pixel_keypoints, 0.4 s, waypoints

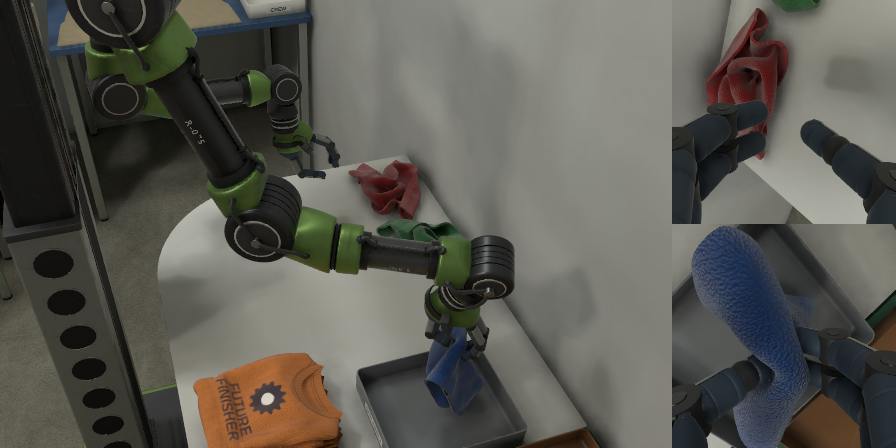R 215 216 1270, 22 70 68, 92 8 -39, 3, tips 0 -9 142, 12 11 144, -12 12 145. L -23 -133 1702, 63 50 59, -67 74 8, 22, tips 0 20 146, 12 -19 147, -12 -19 147. Base. Camera 1152, 0 -76 -65

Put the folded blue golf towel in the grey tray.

R613614502610679501619685501t500522487i500482491m500481491 L455370500t500500500i500499500m500500500
